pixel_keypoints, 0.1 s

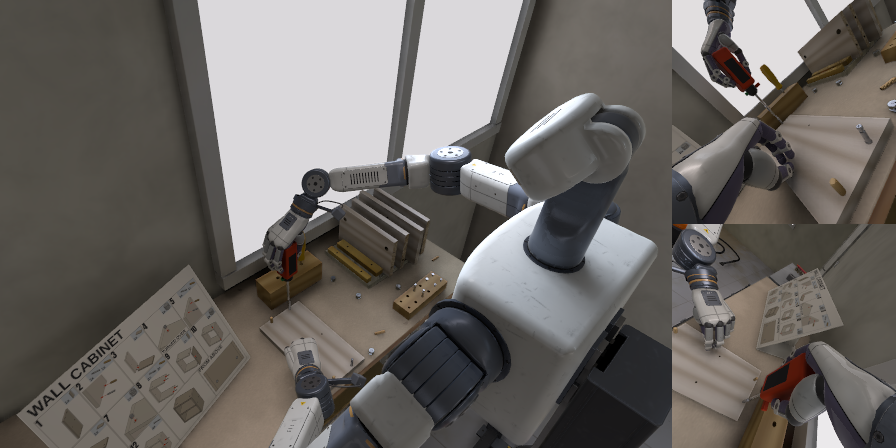R -124 100 1175, -6 78 62, -73 39 -56, 36, tips 12 23 124, 22 73 125, 5 75 125, -12 69 121, -28 71 109. L -74 340 1151, -13 42 90, 19 90 -40, 2, tips 15 -39 123, 24 -56 125, 6 -56 125, -10 -41 66, -21 -39 59. Base. Camera 1031, 4 -77 -64

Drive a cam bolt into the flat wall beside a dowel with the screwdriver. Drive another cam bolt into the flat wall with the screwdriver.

R450500499457549496444560503t504533488i498481495m499487496r500500500l500500500 L474691504471716500468692507t499518504m500500500r500500499l500500500 B500500500
